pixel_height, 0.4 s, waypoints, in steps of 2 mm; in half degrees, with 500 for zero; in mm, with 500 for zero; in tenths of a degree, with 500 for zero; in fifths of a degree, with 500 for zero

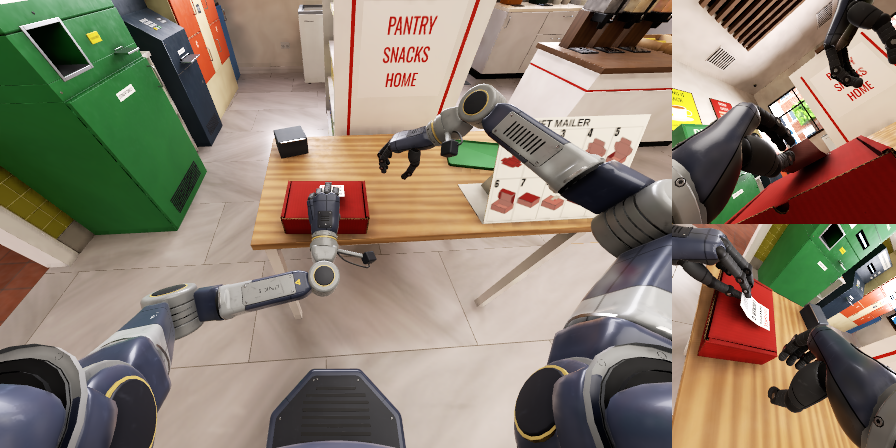R 162 383 510, -6 99 12, -90 -11 42, 41, tips 15 18 124, 21 75 125, 4 75 125, -12 76 122, -28 78 109. L -12 421 452, 0 39 92, 0 92 -39, 5, tips 15 -37 124, 24 -57 126, 7 -56 125, -10 -40 66, -21 -39 60. Base. Head 0 50. Camera 1347, 0 77 64, 100 0 0

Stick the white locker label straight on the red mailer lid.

R394170482500500500501t500500500i500500500m499500500r500501500l500500500 L331204450500500500501t500500500i500500500m500500500r500500500l500500500 E499500
